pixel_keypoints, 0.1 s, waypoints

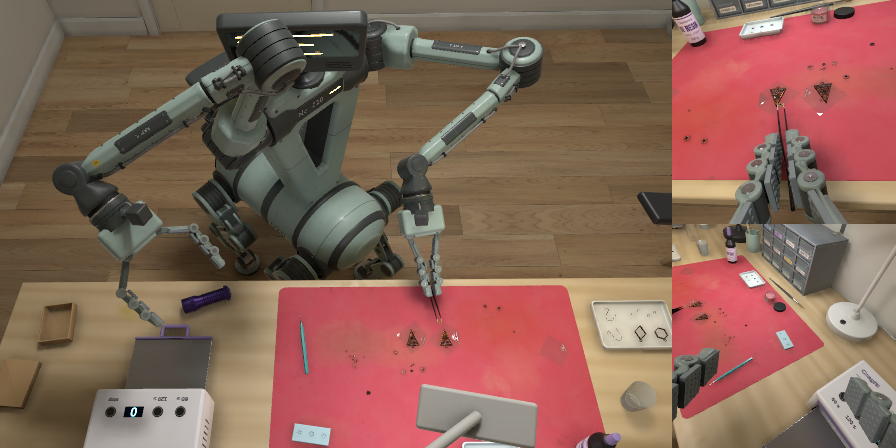R -225 111 858, 65 74 20, -65 67 -37, 116. L 194 127 1109, 16 99 1, -98 16 -9, 6. Camera 1025, -2 -56 -83

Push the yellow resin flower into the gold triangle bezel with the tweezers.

L589517492590606492605602493
